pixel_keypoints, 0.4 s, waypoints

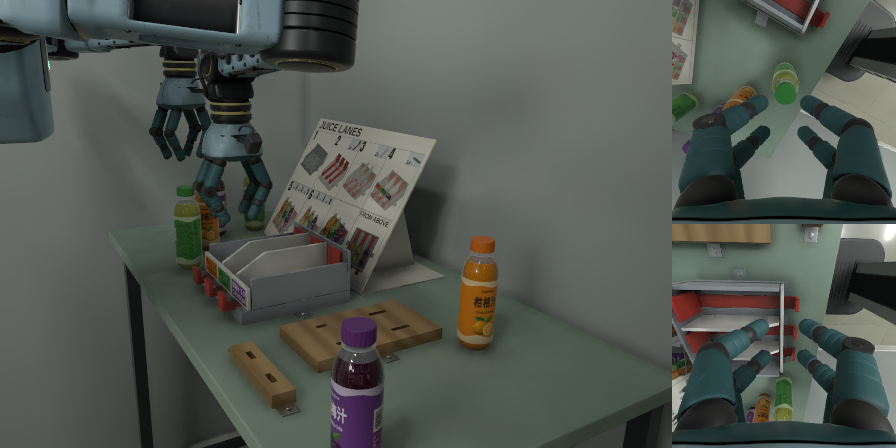R -155 -22 890, -2 96 28, -85 13 -51, 28, tips 18 -22 131, 19 22 131, -19 22 131, -19 -22 131. L -284 -137 1089, -2 96 27, -57 21 -79, 30, tips 19 23 131, 19 -23 131, -19 -23 131, -19 23 131. Base. Camera 397, 1 -96 -27

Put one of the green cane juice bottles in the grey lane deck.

R431332312450470323412478313t500500500i500500500m500501500r500500500 L345294498337395496359390500t500499500i500500500m500500500r500500500 B500500500
